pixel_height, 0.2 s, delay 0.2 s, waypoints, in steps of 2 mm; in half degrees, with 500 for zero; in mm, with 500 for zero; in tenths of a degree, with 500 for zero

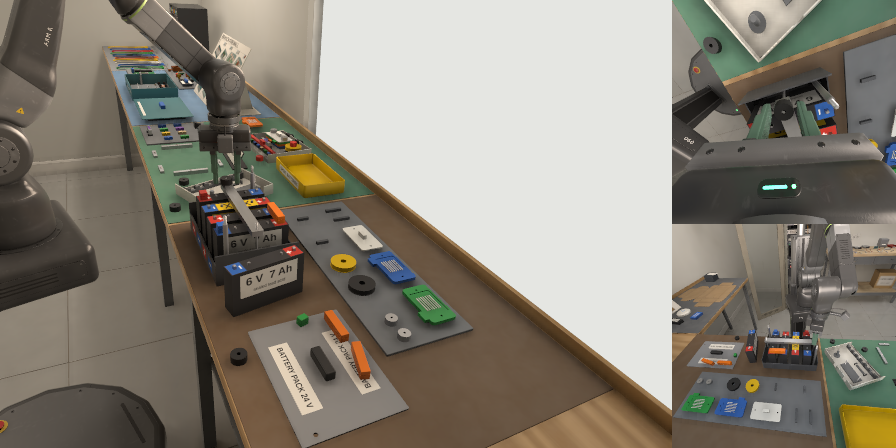R -221 456 1025, 0 100 0, 98 0 22, 37. Base. Camera 1433, 4 48 88, 100 -8 0

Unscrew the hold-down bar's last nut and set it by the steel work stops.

R226177488500501500463 B500500500
